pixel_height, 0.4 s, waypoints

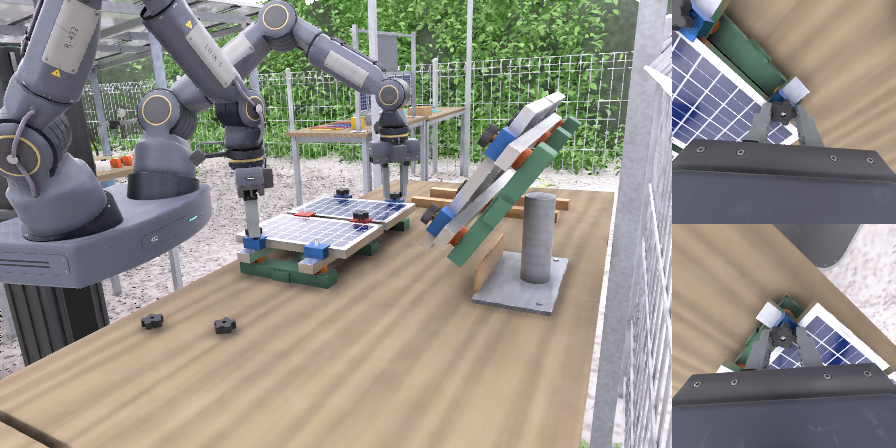R -173 272 910, 0 100 0, -24 0 97, 31. L 125 272 1148, 0 100 0, 98 0 20, 31. Base. Camera 362, -2 29 96, 100 5 0

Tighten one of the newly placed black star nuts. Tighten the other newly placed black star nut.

R253227090501604500470 L394191091500604499469
